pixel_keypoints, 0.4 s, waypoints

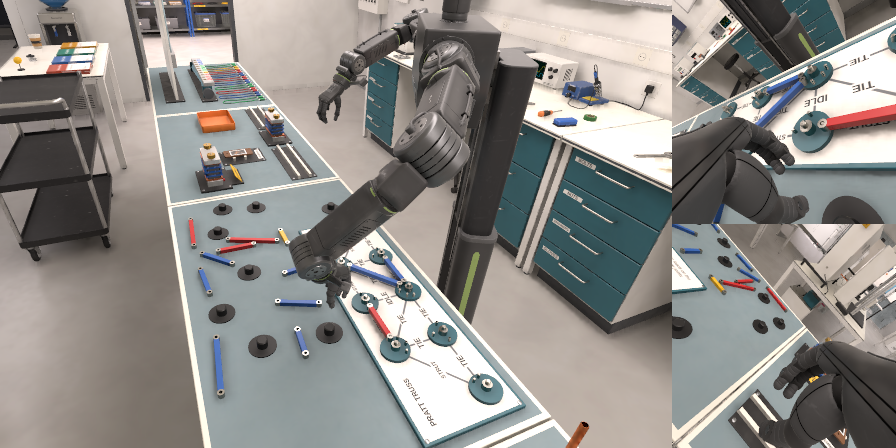R -21 -370 1487, -3 83 55, -83 29 -48, 31, tips 13 17 105, 20 61 106, 5 61 105, -9 34 55, -18 33 50. L 2 168 959, -5 84 54, -50 45 -74, 30, tips 13 -18 104, 20 -61 106, 5 -61 105, -8 -34 56, -18 -33 50. Base. Camera 737, 3 -83 -55

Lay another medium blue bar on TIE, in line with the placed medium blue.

R494290500498340498488344502t500499500i500500500m500500500r500500500l500500500 L473535520471611514473586524t500500500m499499500r500500500l500500500 B500500500
